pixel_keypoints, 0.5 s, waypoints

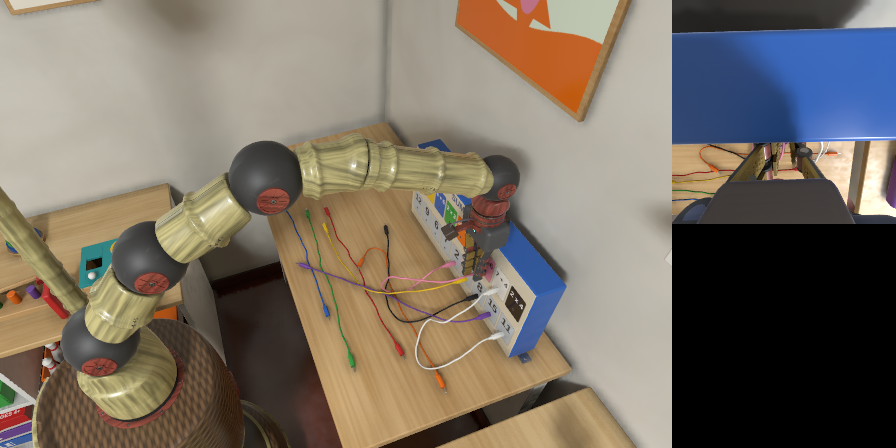R 312 104 1018, 9 68 73, 34 67 -66, 11. Camera 989, -6 -69 -72

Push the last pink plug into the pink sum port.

R645516500632557504642579496
